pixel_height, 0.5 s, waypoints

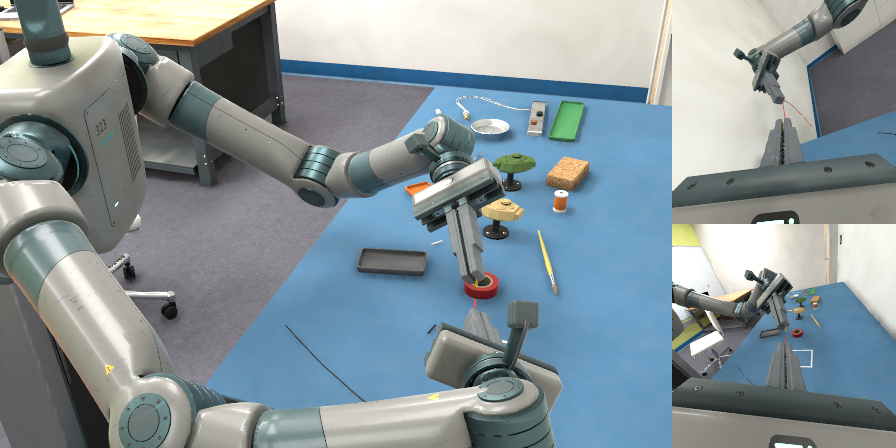R 142 557 680, 7 32 95, 91 37 -19, 1. L 154 560 792, 1 31 -95, -82 55 17, 3. Base. Camera 787, -3 51 86, 100 5 0

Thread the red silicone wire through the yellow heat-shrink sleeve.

R480324230500501500504 L473274227500499499502 B500500500
